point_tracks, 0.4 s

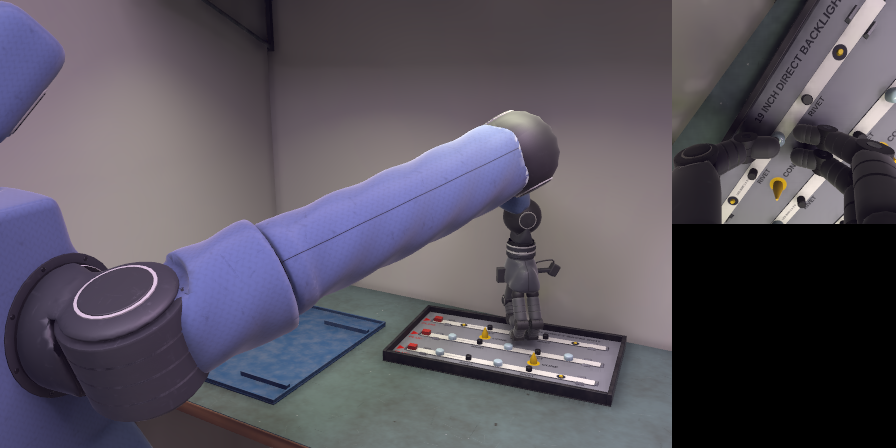R 394 237 1456, 4 96 27, 5 26 -96, 13, tips 0 -16 152, 15 19 161, -15 19 160. Base. Camera 635, -3 -97 -26
0: (518.9, 280.3, 1.424)
1: (514.7, 329.4, 1.472)
2: (519.4, 335.7, 1.440)
3: (0.000, -0.016, 0.152)
4: (0.015, 0.019, 0.161)
5: (-0.015, 0.019, 0.160)
base: (0.000, 0.000, 0.000)

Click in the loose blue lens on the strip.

0: (520.0, 284.8, 1.424)
1: (514.8, 332.9, 1.476)
2: (521.2, 341.5, 1.433)
3: (0.000, -0.029, 0.164)
4: (0.015, 0.021, 0.160)
5: (-0.015, 0.022, 0.160)
